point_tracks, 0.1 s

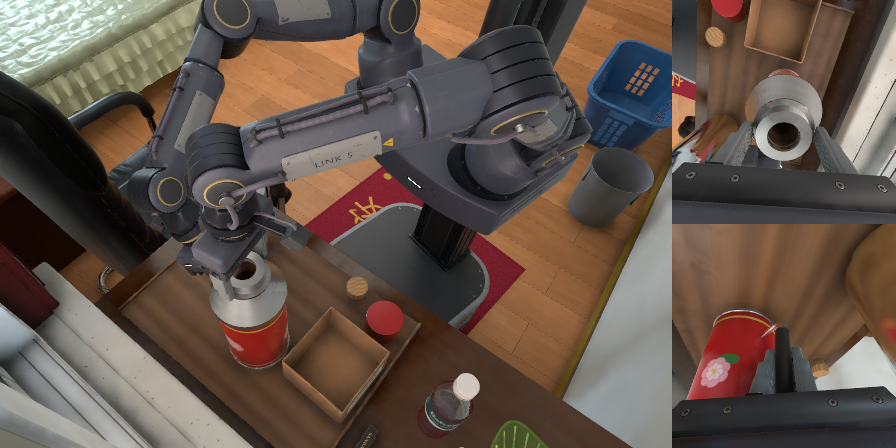R -173 90 873, 45 63 63, 32 -77 55, 17. L -132 66 684, -5 57 82, -48 71 -52, 72. Base. Camera 889, 5 -57 -82
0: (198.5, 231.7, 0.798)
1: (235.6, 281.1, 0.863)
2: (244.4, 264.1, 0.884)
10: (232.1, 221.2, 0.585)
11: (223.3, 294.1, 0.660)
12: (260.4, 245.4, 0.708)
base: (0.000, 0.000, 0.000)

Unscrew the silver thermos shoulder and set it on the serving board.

0: (198.5, 231.6, 0.798)
1: (236.8, 278.7, 0.866)
2: (243.2, 266.3, 0.881)
10: (232.2, 221.8, 0.585)
11: (213.0, 284.0, 0.669)
12: (271.2, 255.1, 0.700)
